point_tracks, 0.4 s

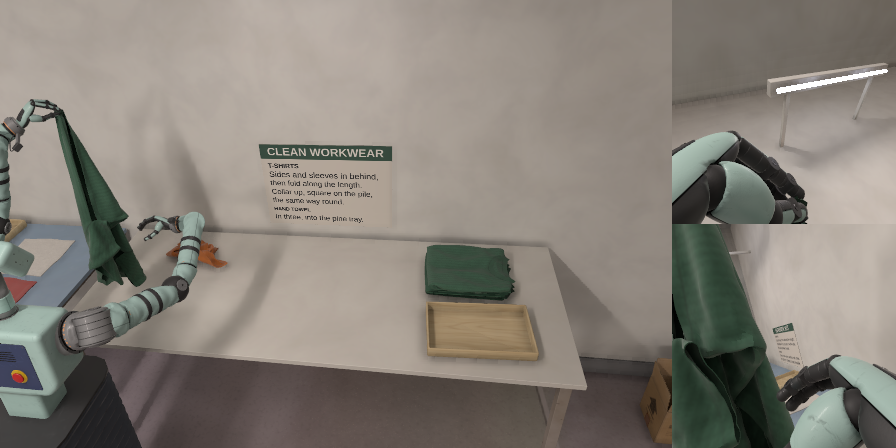R -719 33 1960, -80 60 -11, -54 -62 56, 51, tips 13 7 104, 17 71 106, 4 72 106. L -896 -363 1678, 80 -13 59, -16 90 41, 0, tips 12 -31 105, 18 -44 106, 3 -41 107. Base. Camera 1449, -6 -83 -55
0: (169.4, 212.7, 1.973)
1: (146.0, 237.8, 1.940)
2: (139.6, 225.7, 1.980)
3: (0.013, 0.007, 0.104)
4: (0.017, 0.071, 0.106)
5: (0.004, 0.072, 0.106)
10: (11.7, 109.8, 1.607)
11: (55.5, 112.8, 1.682)
12: (55.1, 106.6, 1.674)
13: (0.012, -0.031, 0.105)
14: (0.018, -0.044, 0.106)
15: (0.003, -0.041, 0.107)
base: (0.000, 0.000, 0.000)

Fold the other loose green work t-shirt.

0: (166.5, 218.3, 2.025)
1: (140.9, 238.9, 1.962)
2: (135.0, 229.8, 2.011)
5: (0.004, 0.071, 0.106)
10: (11.6, 109.8, 1.607)
11: (55.4, 112.7, 1.681)
12: (55.0, 106.6, 1.673)
13: (0.019, -0.071, 0.078)
14: (0.015, -0.016, 0.088)
15: (0.005, -0.024, 0.095)
